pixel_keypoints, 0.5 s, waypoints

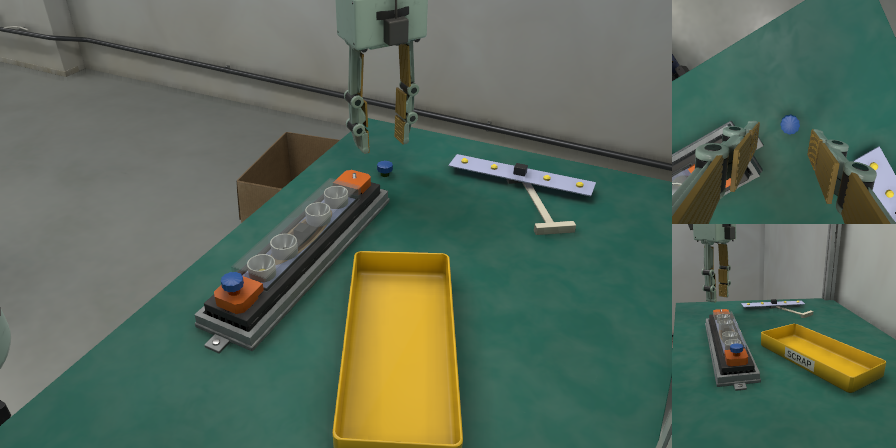R 78 -155 1068, 5 82 58, 93 -25 28, 61. Camera 578, -4 -82 -57

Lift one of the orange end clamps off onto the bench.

R521264431500367459547378410
